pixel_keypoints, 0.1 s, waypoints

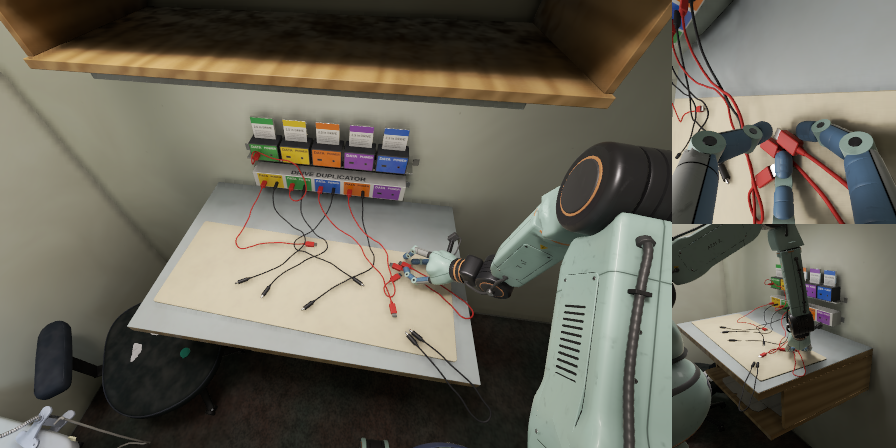R 221 115 823, -54 0 84, 46 84 30, 27, tips 0 -21 147, 19 11 147, -19 10 146. Base. Head 8 50. Camera 1555, 0 -64 -77

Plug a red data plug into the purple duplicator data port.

R607566506569547504576570507i500500500m501501500 B500500500 E498501
